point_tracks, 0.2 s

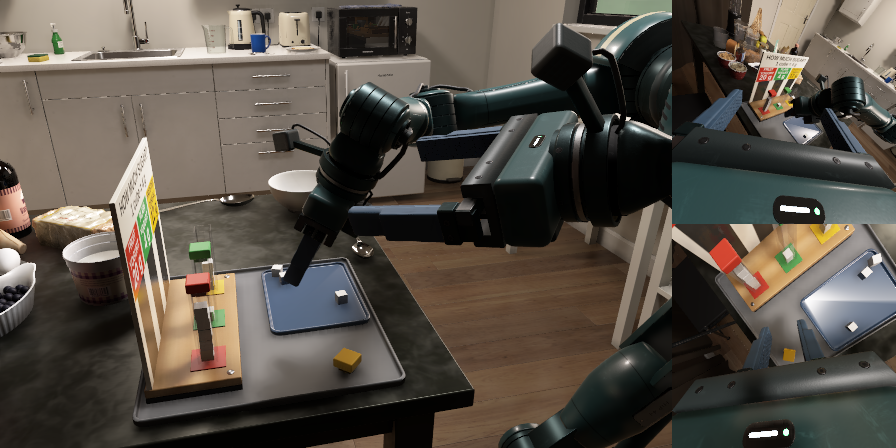R -45 52 653, -42 79 44, 21 -39 90, 37. L 53 -34 414, -80 -1 60, 51 -53 68, 110. Base. Camera 454, -2 -91 -40
0: (339.2, 185.6, 0.600)
1: (292.2, 275.7, 0.628)
2: (304.7, 254.7, 0.679)
10: (563.0, 172.4, 0.342)
11: (433.8, 145.2, 0.458)
12: (363.1, 223.5, 0.370)
base: (0.000, 0.000, 0.000)

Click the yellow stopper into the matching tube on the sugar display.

0: (375.0, 218.1, 0.584)
1: (324.5, 305.5, 0.620)
2: (340.6, 282.6, 0.669)
